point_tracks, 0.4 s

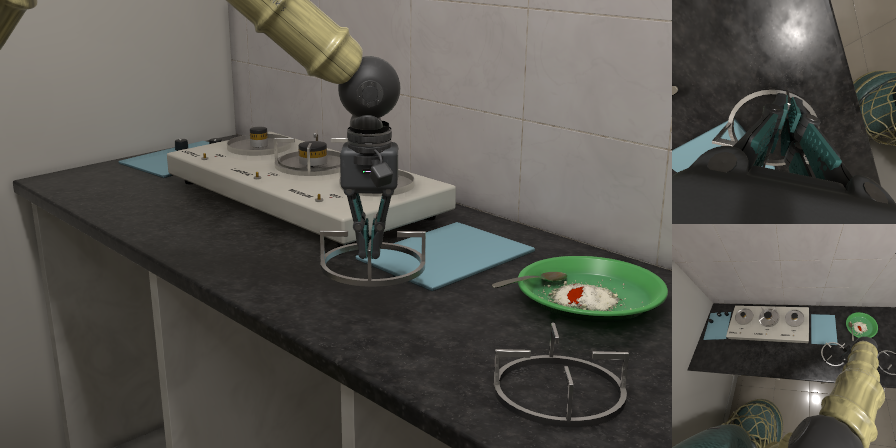R 50 27 1343, 2 94 34, -100 -2 10, 5. Base. Camera 597, -2 -94 -34
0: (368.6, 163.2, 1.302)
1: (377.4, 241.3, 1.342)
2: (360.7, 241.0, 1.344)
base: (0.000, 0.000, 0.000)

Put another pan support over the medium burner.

0: (370.2, 119.6, 1.374)
1: (376.9, 194.8, 1.414)
2: (364.1, 194.6, 1.416)
